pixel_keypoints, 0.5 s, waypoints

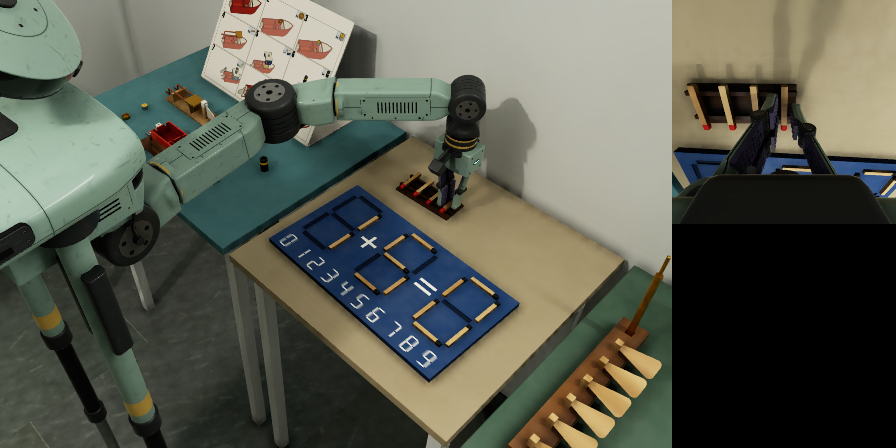R 242 -55 1411, 0 71 70, 72 49 -49, 14. Base. Camera 991, 0 -71 -71

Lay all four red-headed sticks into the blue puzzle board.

R621393500609455498618464501
